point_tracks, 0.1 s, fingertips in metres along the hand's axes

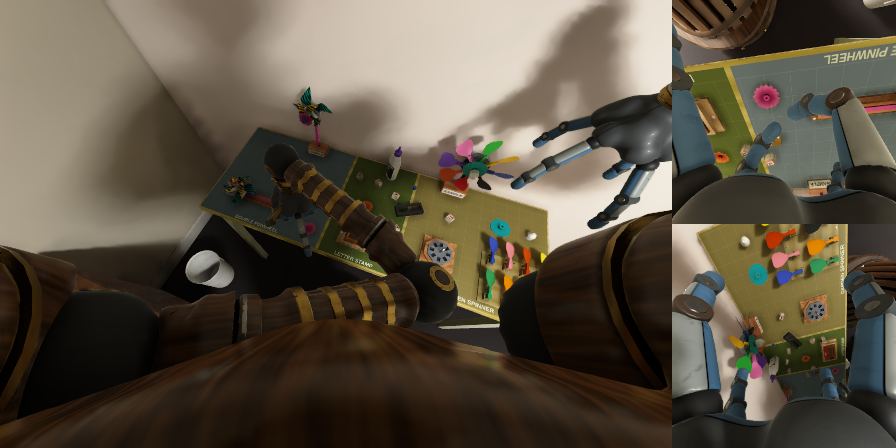R 509 -102 494, 0 44 90, -99 11 -6, 195, tips 0 -110 179, 110 0 179, 0 110 179, -110 0 179. L -128 -27 785, 0 43 90, -96 26 -12, 19, tips 0 19 163, 146 0 158, 0 -19 163, -146 0 158. Camera 762, 0 -43 -90
0: (630.5, 133.7, 0.386)
1: (610.7, 172.2, 0.501)
2: (519.6, 181.8, 0.488)
3 thumb: (0.000, -0.110, 0.179)
4 index: (0.110, 0.000, 0.179)
5 middle: (0.000, 0.110, 0.179)
6 ring: (-0.110, 0.000, 0.179)
10: (292.5, 197.0, 0.677)
11: (292.9, 216.8, 0.783)
12: (303.7, 214.0, 0.787)
13 thumb: (0.000, 0.019, 0.163)
14 index: (0.146, 0.000, 0.158)
15 middle: (0.000, -0.019, 0.163)
16 ring: (-0.146, 0.000, 0.158)

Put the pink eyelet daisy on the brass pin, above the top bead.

0: (630.2, 133.6, 0.387)
1: (610.4, 172.1, 0.501)
2: (519.4, 181.7, 0.488)
10: (299.8, 202.6, 0.691)
11: (299.2, 221.3, 0.797)
12: (310.0, 218.6, 0.801)
14 index: (0.146, 0.000, 0.157)
16 ring: (-0.145, 0.000, 0.158)
